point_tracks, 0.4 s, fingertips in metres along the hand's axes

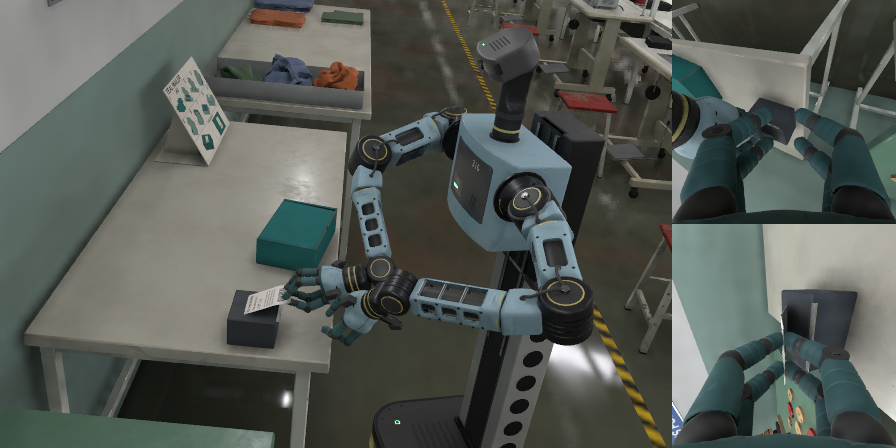R -106 160 1572, -96 22 16, 27 85 45, 0, tips 19 -6 130, 19 5 130, -19 5 130, -19 -6 131. L -1 215 1475, -55 38 75, -21 80 -56, 21, tips 18 19 131, 19 -19 131, -19 -20 131, -19 19 131. Base. Camera 1807, 8 -87 -48
0: (338.9, 281.6, 1.553)
1: (287.3, 289.0, 1.568)
2: (289.9, 296.0, 1.577)
3 thumb: (0.019, -0.006, 0.130)
4 index: (0.019, 0.005, 0.130)
5 middle: (-0.019, 0.005, 0.130)
6 ring: (-0.019, -0.006, 0.131)
10: (366.9, 306.9, 1.385)
11: (332.5, 331.7, 1.463)
12: (336.5, 314.8, 1.486)
13 thumb: (0.018, 0.019, 0.131)
14 index: (0.019, -0.019, 0.131)
15 middle: (-0.019, -0.020, 0.131)
16 ring: (-0.019, 0.019, 0.131)
base: (0.000, 0.000, 0.000)

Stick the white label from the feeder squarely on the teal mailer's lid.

0: (339.8, 258.9, 1.524)
1: (287.5, 267.7, 1.540)
2: (290.3, 274.8, 1.549)
3 thumb: (0.019, 0.005, 0.124)
4 index: (0.019, -0.015, 0.118)
5 middle: (-0.019, -0.014, 0.119)
6 ring: (-0.019, 0.015, 0.119)
10: (366.8, 306.7, 1.385)
11: (332.4, 331.7, 1.463)
12: (336.5, 314.6, 1.486)
15 middle: (-0.019, -0.019, 0.131)
16 ring: (-0.019, 0.020, 0.131)
